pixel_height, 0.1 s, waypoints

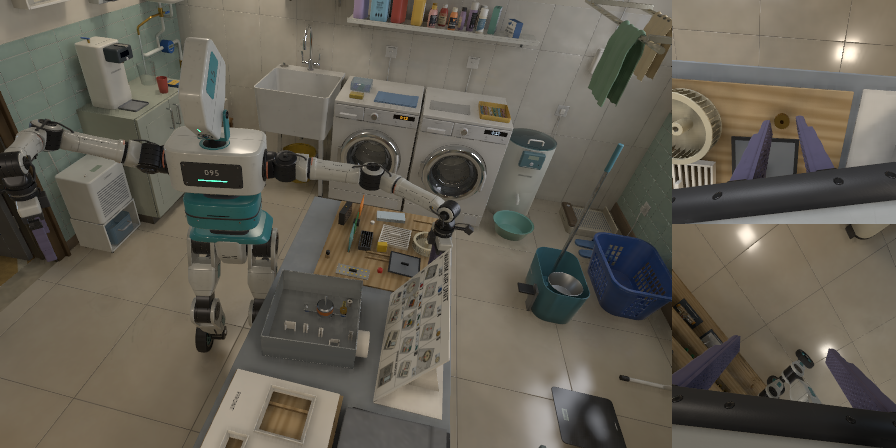R -780 836 915, 0 100 0, -58 0 82, 128. L 431 1048 1119, 0 100 0, 0 0 -100, 36. Base. Camera 1105, 4 61 79, 100 -7 0

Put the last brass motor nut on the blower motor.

R046242269500499500500 L429271029500500500508 B499500500
